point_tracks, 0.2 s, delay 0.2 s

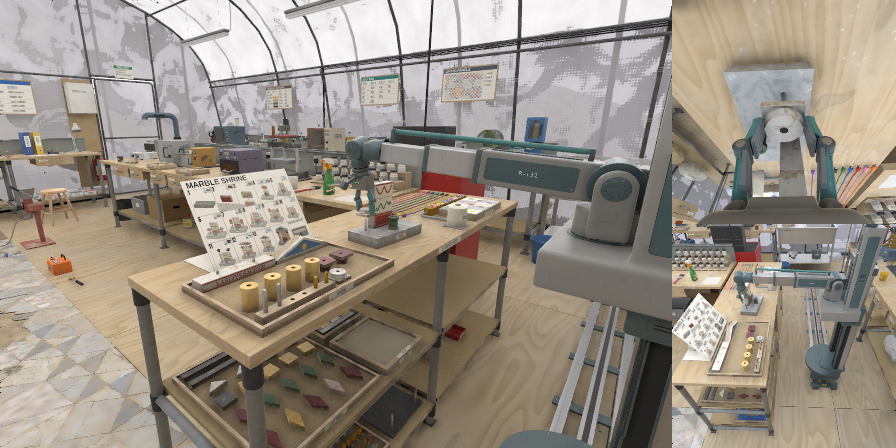R 111 -57 1344, 15 91 40, -70 -19 69, 49. Base. Camera 1294, 0 -96 -27
0: (361.0, 176.7, 1.296)
1: (371.9, 209.1, 1.320)
2: (357.9, 206.1, 1.368)
base: (0.000, 0.000, 0.000)

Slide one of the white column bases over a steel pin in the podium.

0: (361.0, 178.6, 1.298)
1: (370.8, 210.7, 1.326)
2: (358.9, 208.1, 1.366)
